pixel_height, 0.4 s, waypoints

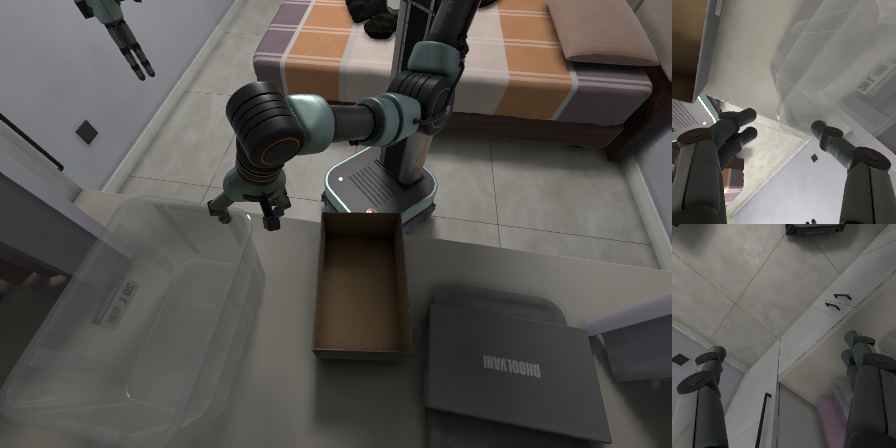R -501 417 729, 0 100 0, 57 0 -82, 126, tips 0 -75 146, 12 74 147, -12 74 147. L -170 454 295, -36 93 11, -87 -29 -39, 60, tips 0 39 146, 12 -38 147, -12 -38 147. Camera 731, -3 86 51, 100 3 0

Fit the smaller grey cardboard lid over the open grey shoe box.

R135056314500500500500 L256226211500500500501t500500500i500500500m500500500
